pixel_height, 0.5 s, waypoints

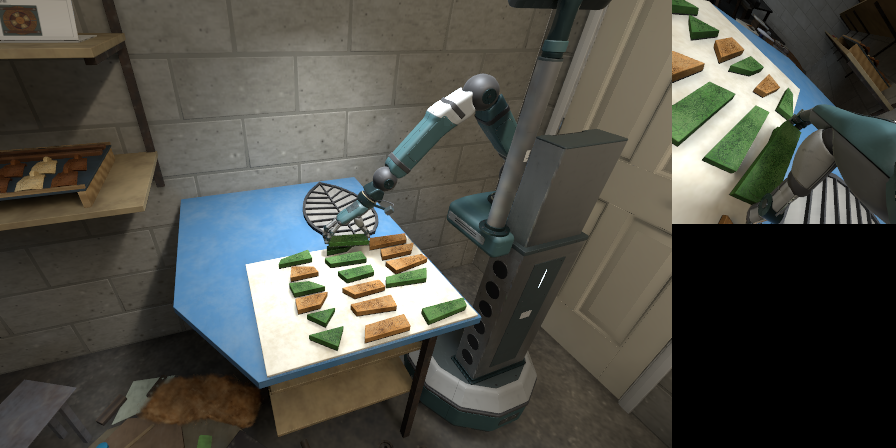R 52 652 915, -2 100 2, -97 -1 -22, 96, tips 16 -24 116, 22 117 118, 5 116 120. Base. Camera 711, 1 54 84, 100 -2 0

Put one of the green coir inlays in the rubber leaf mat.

R346238059500500500500t499501500i500490504m500496501 B575501510
